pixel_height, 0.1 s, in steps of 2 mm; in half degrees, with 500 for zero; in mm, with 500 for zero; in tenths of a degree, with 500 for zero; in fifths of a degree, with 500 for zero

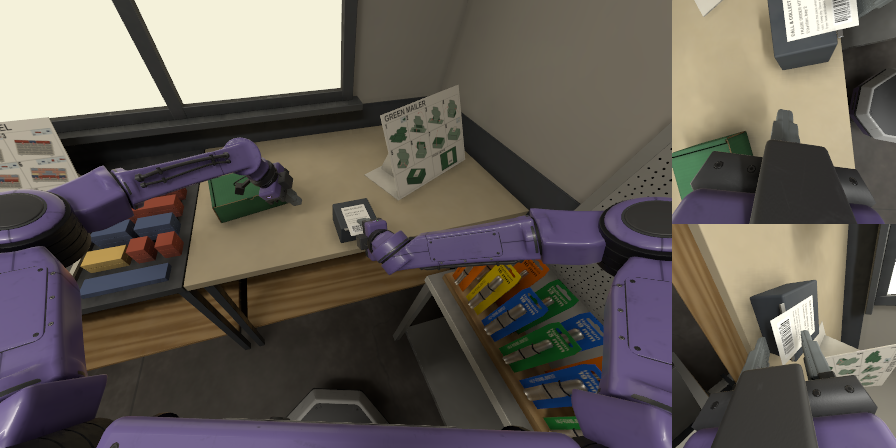R 80 541 433, -20 61 77, -14 -79 59, 47. L -119 496 510, 44 87 22, -4 26 -96, 0. Base. Head 2 50. Camera 1426, 0 76 65, 100 0 0

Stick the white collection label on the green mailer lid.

R363230442500500500460 L295200465 B500500500 E500500
